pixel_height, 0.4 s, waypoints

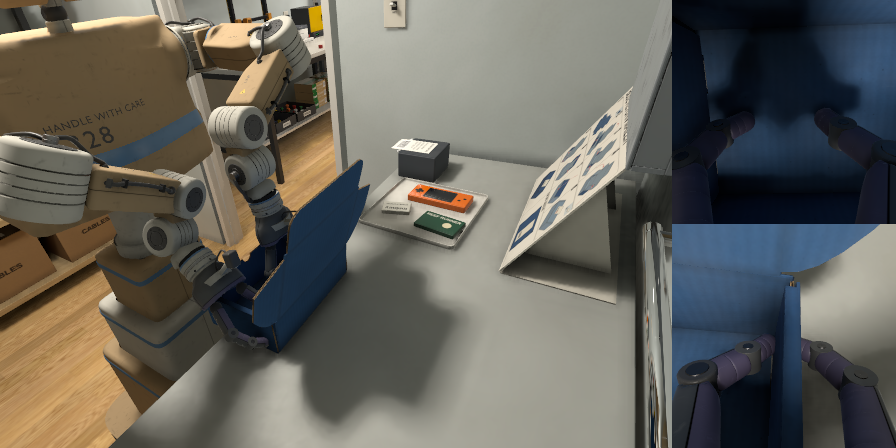R -159 497 440, 64 62 -46, -51 -11 -86, 5, tips 0 -13 145, 0 8 144. L -123 506 603, 22 97 -12, -50 0 -87, 47, tips 0 32 146, 0 -31 147. Base. Camera 525, -5 54 84, 100 8 0

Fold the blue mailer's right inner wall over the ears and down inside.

R264340020499500498499t500499500i500501500 L295276013500500501509t500502501i500492502 B500500500
